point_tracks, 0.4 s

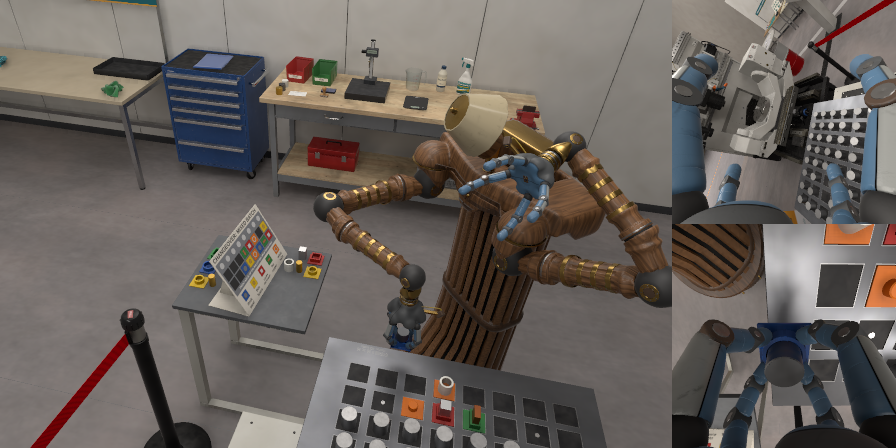R 230 392 1696, -3 80 60, -84 30 -45, 48, tips 0 -34 178, 34 0 179, -1 34 178, -33 0 178. L 404 -55 1232, -79 54 -29, -52 -34 78, 195, tips 0 110 179, 110 0 179, 0 -110 179, -110 0 179. Base. Camera 2346, 3 -79 -61
0: (405.4, 312.1, 1.624)
1: (408.8, 332.0, 1.712)
2: (393.6, 340.0, 1.681)
3: (0.000, -0.034, 0.178)
4: (0.034, 0.000, 0.179)
5: (-0.001, 0.034, 0.178)
6: (-0.033, 0.000, 0.178)
10: (527.6, 176.8, 1.267)
11: (464.3, 189.1, 1.316)
12: (531.2, 215.4, 1.148)
13: (0.000, 0.110, 0.179)
14: (0.110, 0.000, 0.179)
15: (0.000, -0.110, 0.179)
16: (-0.110, 0.000, 0.179)
base: (0.000, 0.000, 0.000)

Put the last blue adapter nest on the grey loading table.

0: (373.0, 299.3, 1.665)
1: (376.2, 320.0, 1.749)
2: (364.1, 325.9, 1.726)
3: (0.000, -0.014, 0.168)
4: (0.005, 0.000, 0.163)
5: (0.002, 0.006, 0.163)
6: (-0.008, 0.000, 0.165)
10: (527.5, 176.7, 1.267)
11: (464.2, 189.1, 1.316)
12: (531.1, 215.3, 1.148)
